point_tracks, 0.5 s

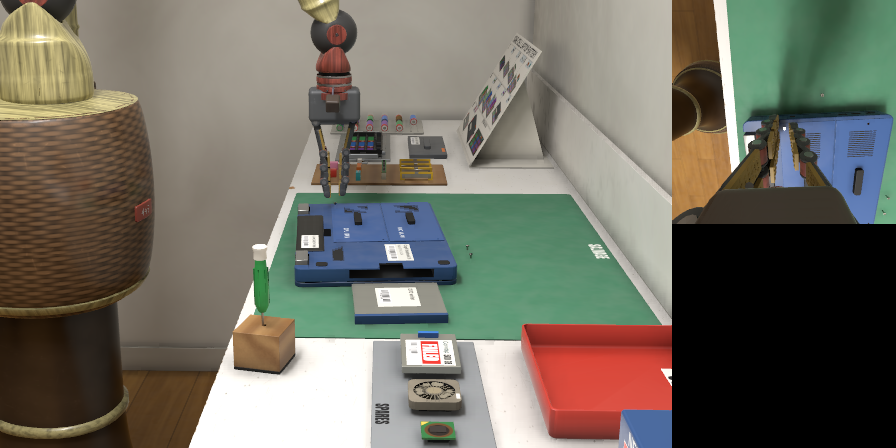R -2 -72 1823, 1 96 28, 100 -1 1, 14. Base. Camera 511, -1 -96 -28
0: (333.4, 119.5, 1.788)
1: (324.6, 183.9, 1.822)
2: (343.0, 183.7, 1.823)
base: (0.000, 0.000, 0.000)

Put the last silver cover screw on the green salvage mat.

0: (333.3, 120.2, 1.789)
1: (324.4, 184.5, 1.823)
2: (342.8, 184.4, 1.823)
